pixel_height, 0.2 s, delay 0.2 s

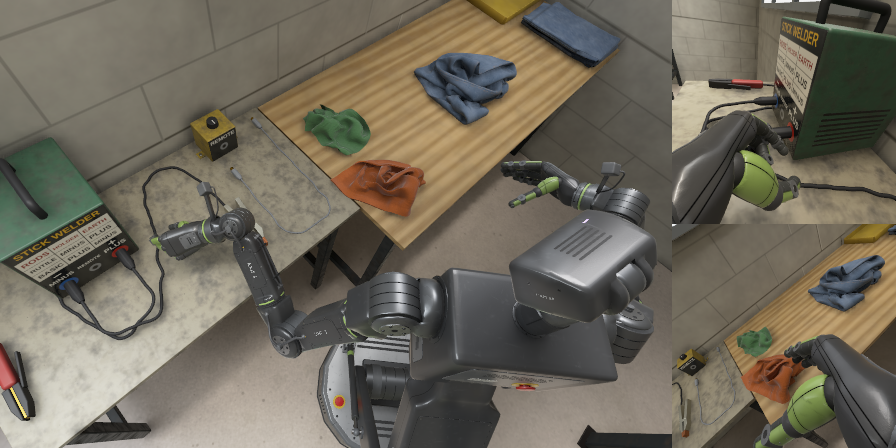R 502 688 498, -84 53 4, 14 15 98, 96, tips 15 -12 123, 21 106 124, 4 106 125, -13 107 122, -28 104 102. L -310 914 431, -57 69 45, 69 12 71, 16, tips 15 -26 123, 16 -70 124, 6 -44 73, -10 -41 65, -21 -39 59. Base. Camera 1022, 12 88 46, 99 -13 0

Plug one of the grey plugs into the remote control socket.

R509183333 L195209097502503496504t500504501i499498501m500500501r500500501l500500500 B500500500
